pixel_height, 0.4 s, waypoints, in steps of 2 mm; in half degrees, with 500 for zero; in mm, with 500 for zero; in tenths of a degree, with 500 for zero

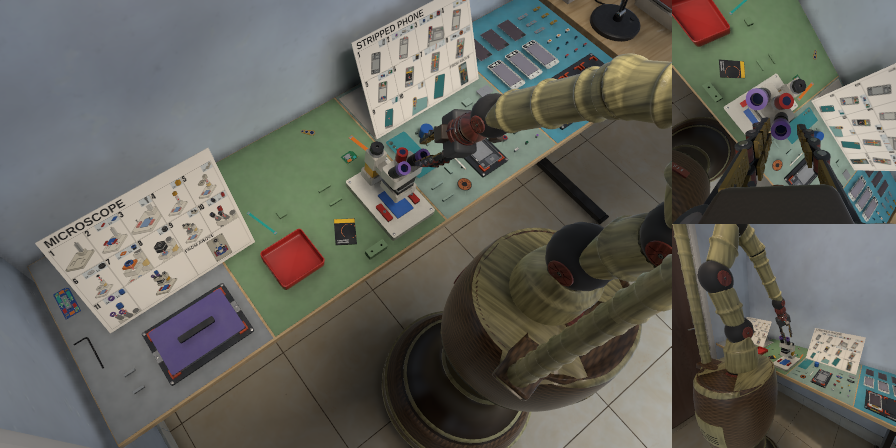R 245 1022 725, -25 90 34, -3 -36 93, 42. Base. Camera 2092, 3 89 46, 100 -3 0

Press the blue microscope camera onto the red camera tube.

R433129558483549514509 B500500500
